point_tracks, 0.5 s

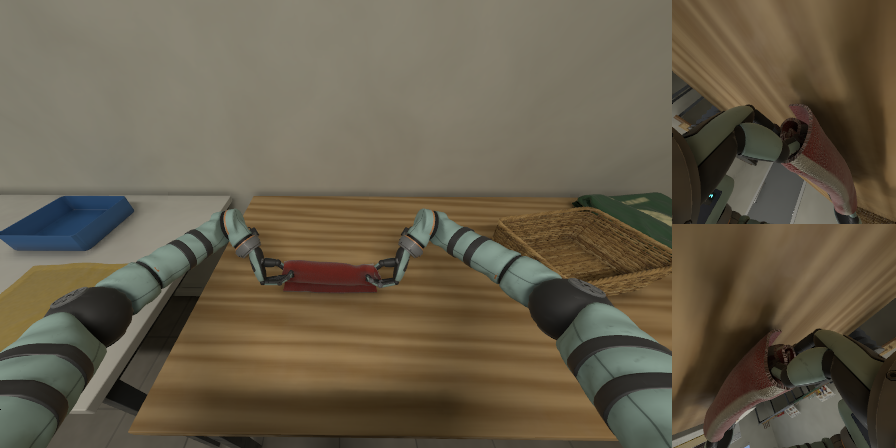R 87 136 597, -96 21 17, 18 97 -16, 0, tips 31 36 102, 15 49 106, 3 40 103. L -120 136 597, 96 21 18, 18 -97 17, 0, tips 38 -32 101, 17 -39 104, 4 -31 99. Base. Head 0 30. Camera 543, 0 -77 -64
0: (414.6, 266.3, 0.577)
1: (367.3, 270.6, 0.599)
2: (368.9, 278.2, 0.596)
3: (0.031, 0.036, 0.102)
4: (0.015, 0.049, 0.106)
5: (0.003, 0.040, 0.103)
10: (242.5, 266.7, 0.575)
11: (290.4, 270.7, 0.599)
12: (288.8, 278.3, 0.595)
13: (0.038, -0.032, 0.101)
14: (0.017, -0.039, 0.104)
15: (0.004, -0.031, 0.099)
base: (0.000, 0.000, 0.000)
head: (-0.001, 0.523)

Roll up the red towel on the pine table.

0: (415.1, 265.7, 0.580)
1: (368.3, 271.7, 0.604)
2: (370.3, 278.6, 0.606)
3: (0.019, 0.065, 0.086)
4: (0.017, 0.024, 0.094)
5: (0.004, 0.033, 0.100)
10: (241.8, 266.3, 0.578)
11: (289.3, 271.7, 0.602)
12: (287.5, 278.7, 0.605)
13: (0.020, -0.064, 0.085)
14: (0.014, -0.015, 0.089)
head: (-0.001, 0.525)
